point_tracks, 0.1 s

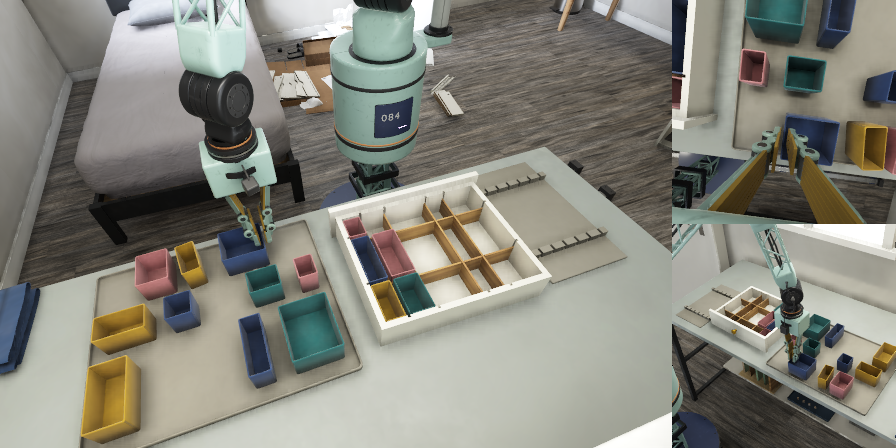R -169 20 852, 6 66 75, -95 27 -17, 13. Camera 713, -5 -66 -75
0: (247.6, 193.5, 0.762)
1: (267.0, 229.9, 0.855)
2: (252.6, 234.0, 0.849)

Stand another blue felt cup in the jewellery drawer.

0: (247.8, 193.5, 0.762)
1: (264.2, 230.7, 0.854)
2: (255.5, 233.2, 0.850)
